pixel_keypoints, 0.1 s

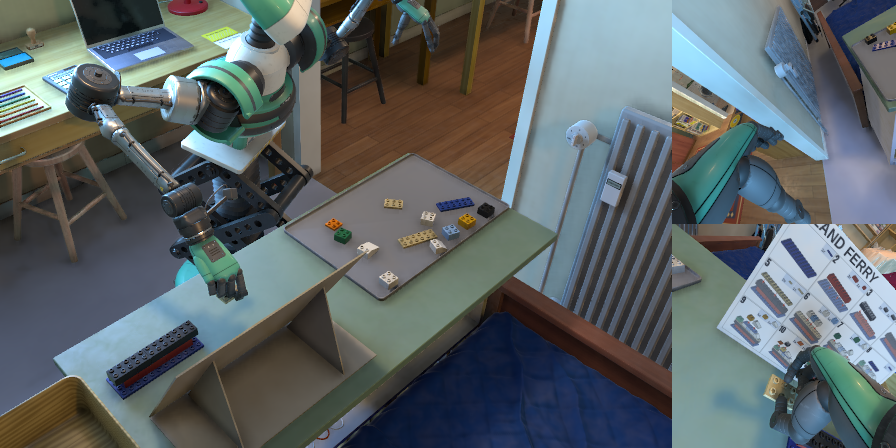R -222 145 1429, 0 76 65, 68 47 -56, 11, tips 17 29 106, 18 64 108, 6 45 63, -11 43 56, -22 42 51. L 234 -539 2065, -1 77 64, -92 -25 29, 96, tips 15 12 123, 21 -106 124, 4 -106 125, -13 -107 122, -28 -104 102. Base. Camera 1115, 1 -77 -64

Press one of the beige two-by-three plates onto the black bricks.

R363555482368614481373623485t500505498i500495498m500499500r500500500l501499501 L580173500 B500500500
